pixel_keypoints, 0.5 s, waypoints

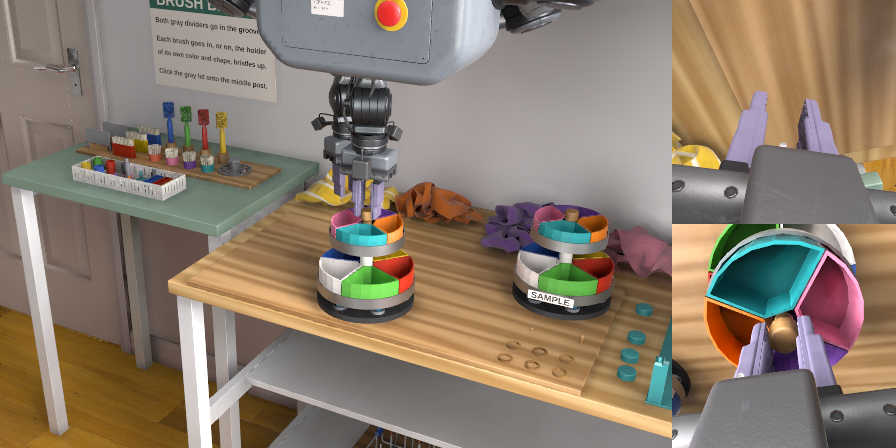R 60 -27 1589, -1 91 41, -91 -18 37, 24. L 23 -80 1859, -1 91 41, -81 23 -54, 29. Base. Camera 830, 1 -91 -41

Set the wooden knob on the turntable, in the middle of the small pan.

R533389500535476508527480491 L510369500
